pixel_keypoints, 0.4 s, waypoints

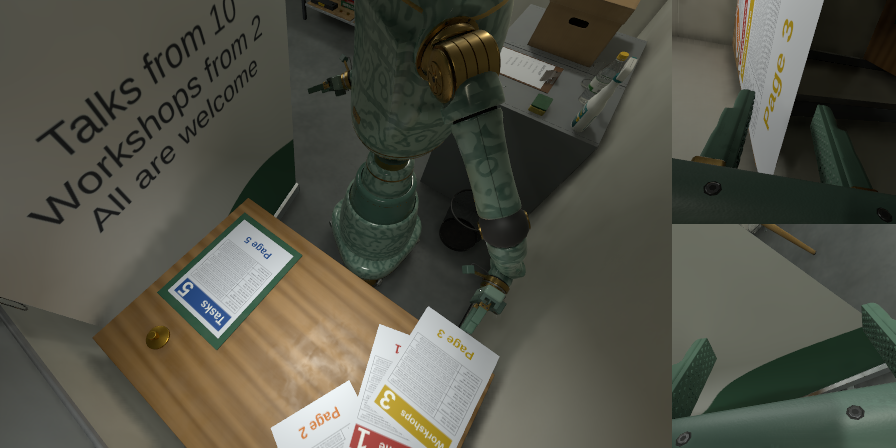R -74 -549 1272, -88 8 46, 40 -38 83, 110. L 351 279 829, -61 78 -16, 15 31 94, 44. Base. Camera 861, 1 -50 -87

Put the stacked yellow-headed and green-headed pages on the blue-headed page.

R507287500 L649610487623665487628666486 B500500500
